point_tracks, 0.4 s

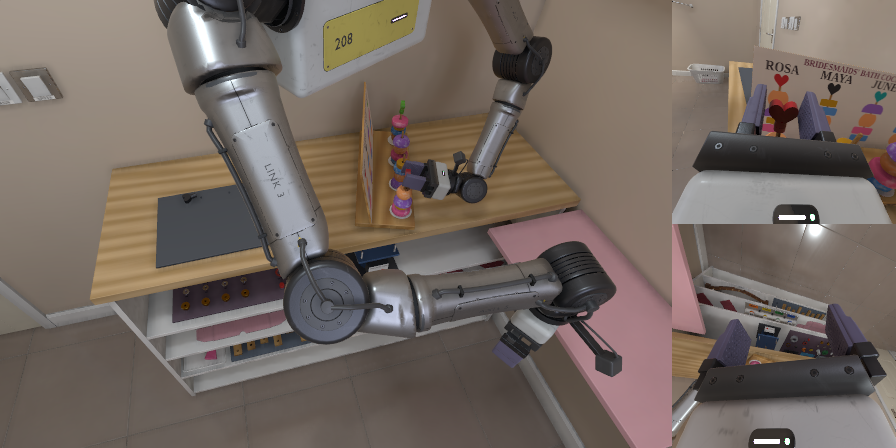R 310 183 635, -1 65 76, -73 52 -45, 94. L 189 -131 999, -97 -19 -13, 7 -76 65, 41. Base. Camera 1679, 1 -65 -76
0: (553.4, 296.8, 0.543)
1: (537.7, 311.6, 0.660)
2: (503.0, 356.1, 0.609)
10: (449.8, 182.3, 1.015)
11: (406.4, 165.2, 1.019)
12: (407.7, 180.9, 0.980)
base: (0.000, 0.000, 0.000)

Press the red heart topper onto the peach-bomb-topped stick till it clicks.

0: (553.3, 297.0, 0.543)
1: (537.6, 311.8, 0.661)
2: (502.9, 356.2, 0.609)
10: (450.0, 182.6, 1.014)
11: (406.8, 167.7, 1.012)
12: (407.5, 178.2, 0.986)
